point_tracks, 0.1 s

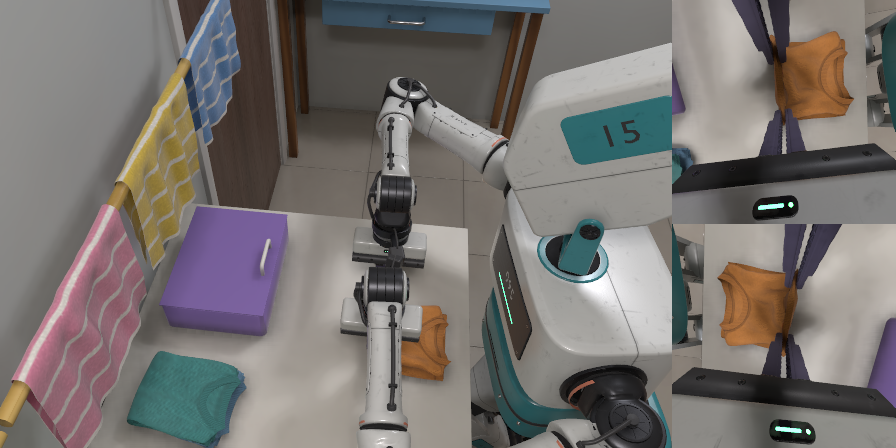R 92 153 1212, -3 79 61, -99 -10 8, 8. L 76 232 1142, 1 53 85, 99 10 -8, 7. Base. Camera 1054, 0 -67 -74
0: (387.4, 255.2, 1.138)
1: (389.6, 302.8, 1.210)
2: (375.2, 301.2, 1.213)
10: (379.5, 324.0, 1.040)
11: (383.9, 350.6, 1.140)
12: (369.1, 348.9, 1.143)
base: (0.000, 0.000, 0.000)

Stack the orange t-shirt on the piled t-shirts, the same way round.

0: (386.8, 247.7, 1.115)
1: (387.9, 296.8, 1.188)
2: (373.3, 295.0, 1.190)
10: (378.3, 317.5, 1.017)
11: (381.1, 345.2, 1.118)
12: (367.4, 343.5, 1.120)
